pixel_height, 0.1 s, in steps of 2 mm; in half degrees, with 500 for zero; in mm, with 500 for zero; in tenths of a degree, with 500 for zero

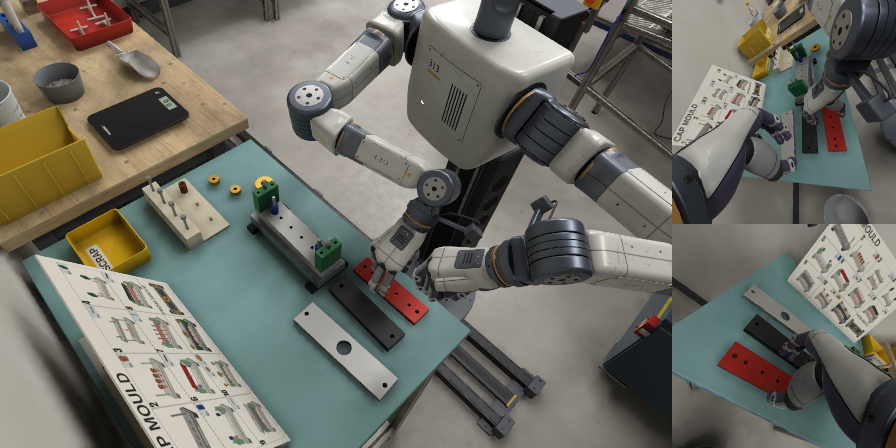R 157 806 479, 0 100 0, -72 0 -70, 60, tips 15 9 125, 24 84 125, 6 84 125, -10 40 66, -21 39 59. L 208 648 366, 0 100 0, 93 0 -38, 28, tips 15 -25 124, 23 -69 126, 6 -68 126, -10 -40 66, -22 -39 60. Base. Camera 1709, 4 79 61, 100 -5 0

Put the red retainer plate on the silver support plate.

R391281444500500500500t500500500i500501500r500500500l500500499 L442289531500500500499t500500500m500500500r500500500l500500500 B500500500
